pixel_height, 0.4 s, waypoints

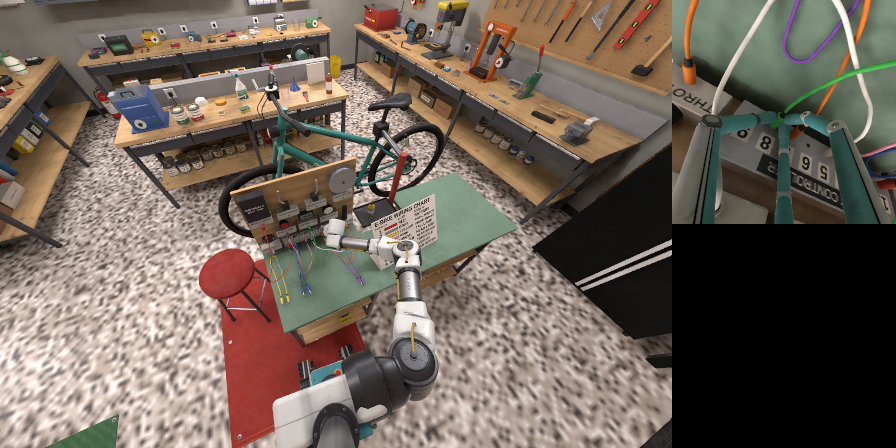R -68 1120 755, -21 87 45, -90 1 -43, 4, tips 0 -18 197, 5 1 200, -2 1 199. Base. Camera 1165, -1 80 59, 100 1 0

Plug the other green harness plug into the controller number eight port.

R324231047501499501541t500527490i462480477m535479477 B500500500
